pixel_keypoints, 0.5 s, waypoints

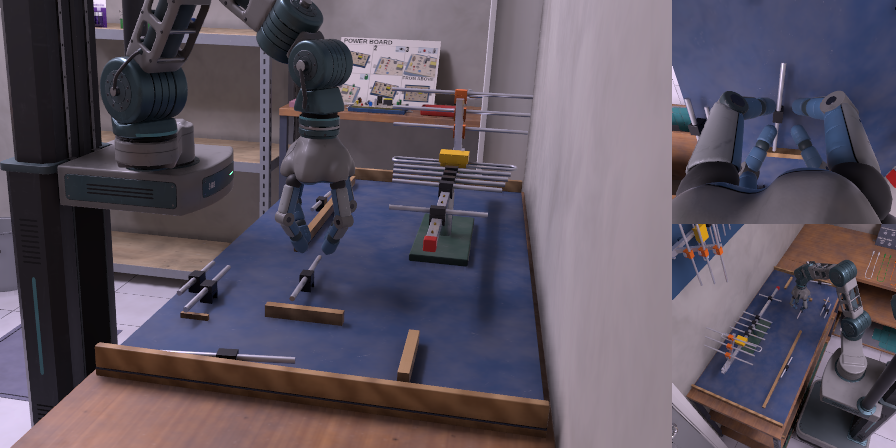R -30 22 1149, -3 95 30, 65 25 -72, 37, tips 0 -28 158, 28 0 157, 0 28 157, -28 0 157. Base. Camera 445, 3 -96 -29

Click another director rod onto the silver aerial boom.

R473428487460535490482552483t500500500i501500500m500500500r500500500 B500500500
